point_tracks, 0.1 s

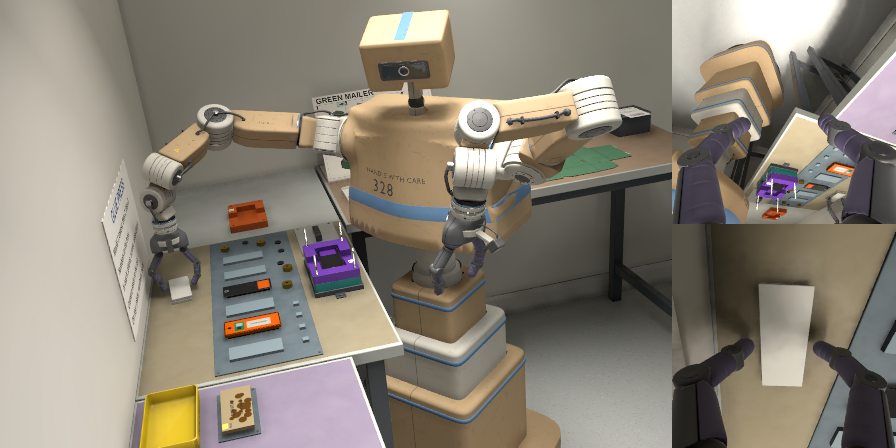R -398 149 1802, 13 91 39, 95 -22 22, 59, tips 0 -38 146, 0 37 147. L 221 101 1309, -3 82 57, -80 33 -51, 68, tips 0 43 146, 0 -42 147. Base. Camera 810, -12 -91 -39
0: (167.5, 239.0, 1.756)
1: (162.2, 285.7, 1.794)
2: (193.3, 278.1, 1.811)
3: (0.000, -0.038, 0.146)
4: (0.000, 0.037, 0.147)
10: (463.8, 224.3, 1.240)
11: (438.0, 286.8, 1.286)
12: (472.0, 269.4, 1.331)
13: (0.000, 0.043, 0.146)
14: (0.000, -0.042, 0.147)
base: (0.000, 0.000, 0.000)

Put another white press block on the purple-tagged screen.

0: (168.4, 242.0, 1.759)
1: (162.9, 288.6, 1.797)
2: (194.0, 281.0, 1.815)
4: (0.000, 0.038, 0.147)
10: (463.7, 224.3, 1.241)
11: (437.8, 286.9, 1.286)
12: (471.9, 269.4, 1.331)
14: (0.000, -0.043, 0.147)
base: (0.000, 0.000, 0.001)
